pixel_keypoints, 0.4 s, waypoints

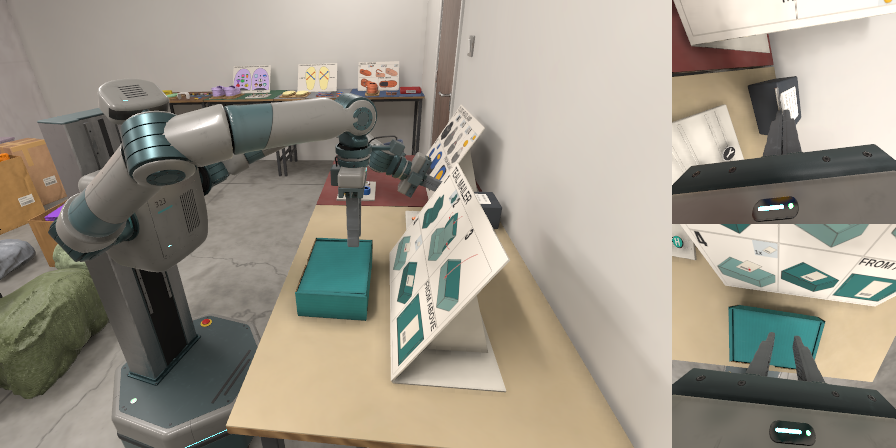R 40 26 799, 3 88 47, -14 47 -87, 34. L 370 -92 1140, 90 42 7, 40 -78 -48, 0. Base. Camera 1367, -4 -89 -46

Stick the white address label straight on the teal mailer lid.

R517440500 L584400473620421473617429473 B500500500
